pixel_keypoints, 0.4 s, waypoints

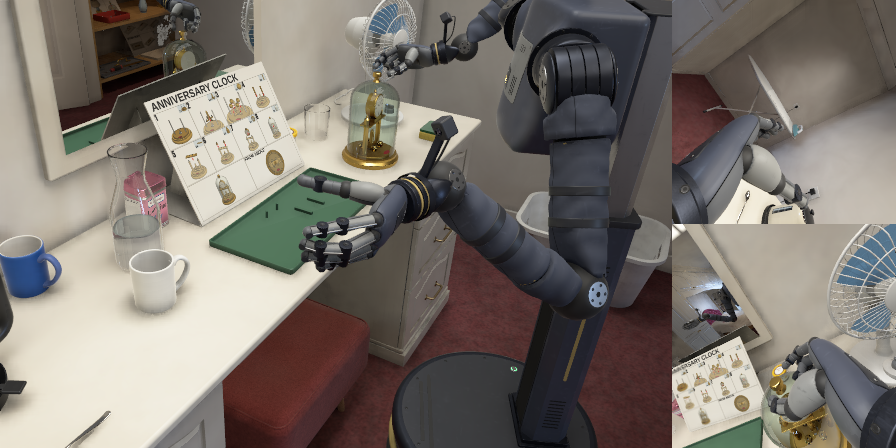R 130 -419 1720, -78 59 -22, -56 -49 67, 29, tips 15 16 124, 15 77 125, 6 44 74, -10 40 68, -22 39 59. L -32 -20 767, -98 -9 -18, -10 -59 80, 96, tips 15 12 123, 21 -106 124, 4 -106 125, -13 -107 122, -28 -104 102. Camera 762, 5 -86 -51

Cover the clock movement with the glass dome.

R601206507573244509563238505t500500500i500500500m500500500r500500499l500500499 L567487500470435500476518500
